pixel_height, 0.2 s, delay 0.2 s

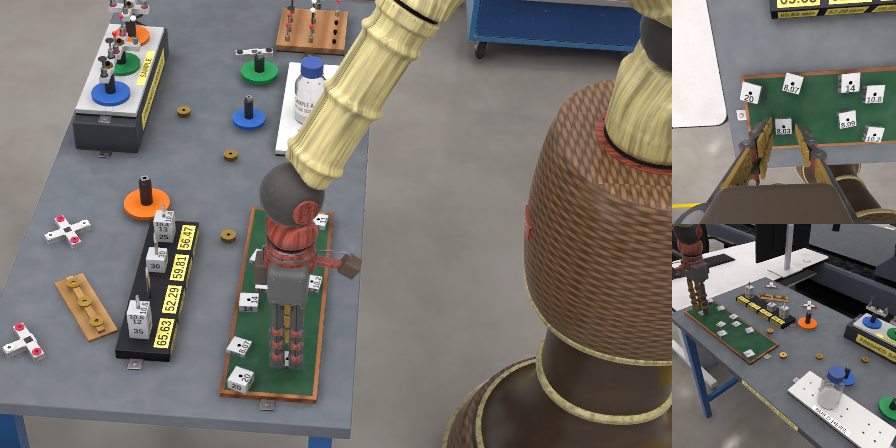R -17 1183 1075, 0 100 0, 7 0 100, 37. Camera 1231, 3 66 75, 100 -4 0

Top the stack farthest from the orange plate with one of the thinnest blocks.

R287350034500500500481
